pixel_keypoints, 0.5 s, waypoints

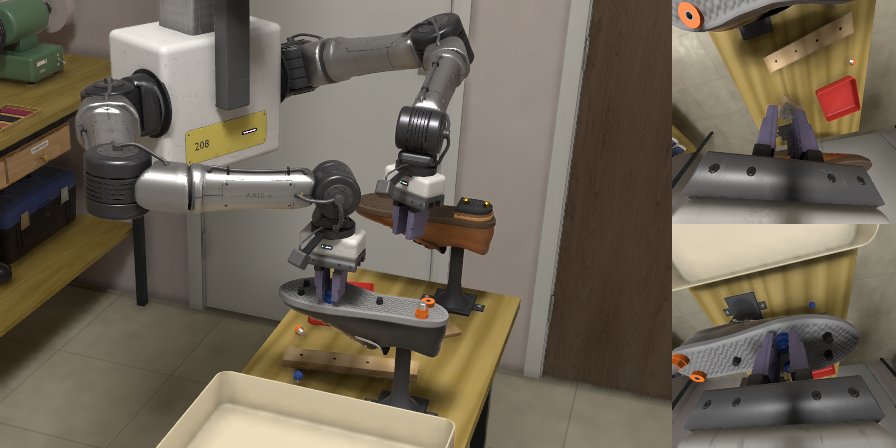R -8 104 1657, -4 91 41, -94 -17 29, 15. L 123 7 1761, -9 93 35, -72 -31 63, 18. Base. Camera 1004, 3 -91 -42

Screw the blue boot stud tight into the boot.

R496493500497599499491591501 L579405500 B500500500
